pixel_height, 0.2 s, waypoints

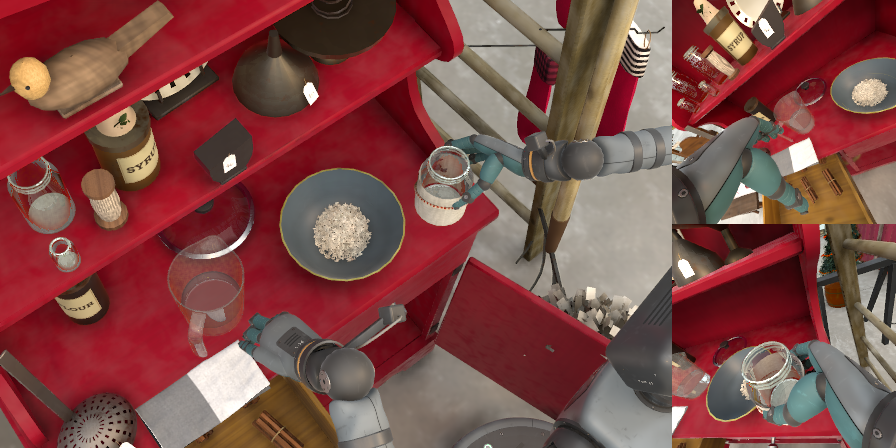R 229 1287 704, -71 60 -37, -38 13 92, 72, tips 18 5 125, 21 93 125, 4 92 125, -13 90 122, -27 85 109. L -17 1192 376, 0 100 0, 71 0 -70, 96, tips 15 12 123, 21 -106 124, 4 -106 125, -13 -107 122, -28 -104 102. Camera 1446, 3 90 44, 100 -3 0

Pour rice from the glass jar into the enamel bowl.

R447186123508496502486t500540493i500473498m500484498r500495500 L294355253500500500500
